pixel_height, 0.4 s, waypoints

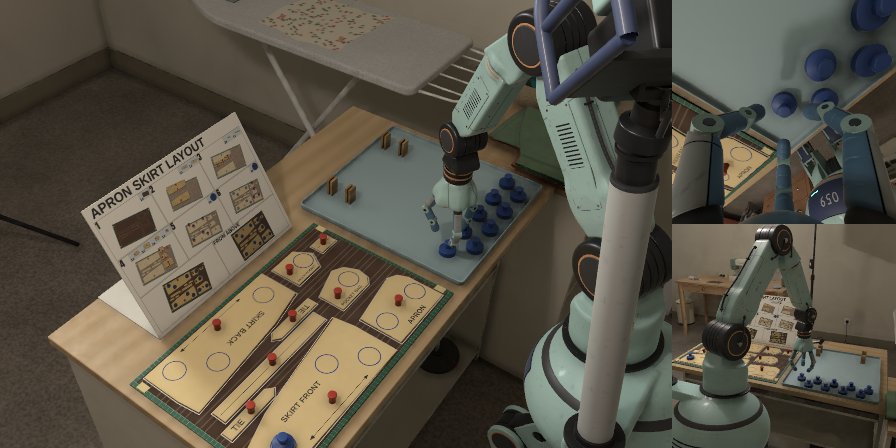R 254 1055 1154, 1 100 -1, 90 -1 -45, 50, tips 0 -33 146, 29 16 146, -29 16 147. Base. Camera 1126, 0 67 74, 100 0 0

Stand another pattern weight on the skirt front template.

R448237050500501501490t500505500i495497500m505497500 B500500500
